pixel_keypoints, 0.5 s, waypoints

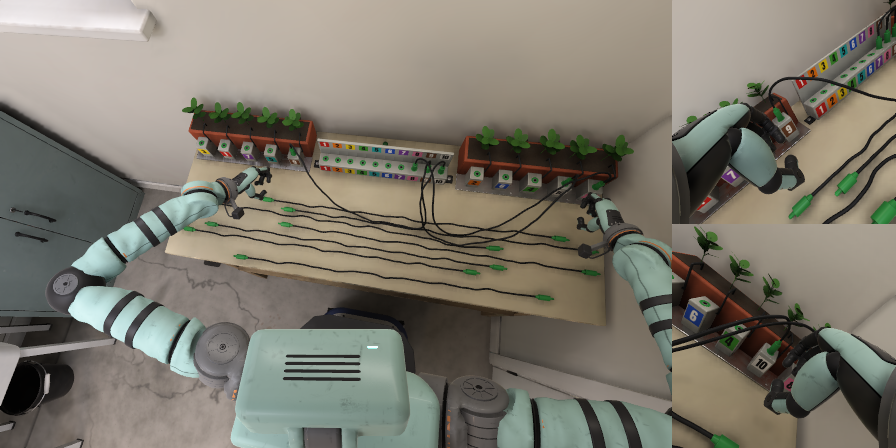R 591 -26 813, 0 0 100, 20 -98 0, 10, tips 14 23 91, 14 56 91, 5 36 62. L -187 -100 920, 47 24 85, -35 94 -7, 11, tips 15 -23 91, 14 -56 91, 5 -37 62. Base. Camera 940, -10 -27 -96

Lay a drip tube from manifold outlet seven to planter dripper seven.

R743495581729523552729502560t500500500i500500500m500501500 L421436550426464558428445563t499501500i500500500m500500500
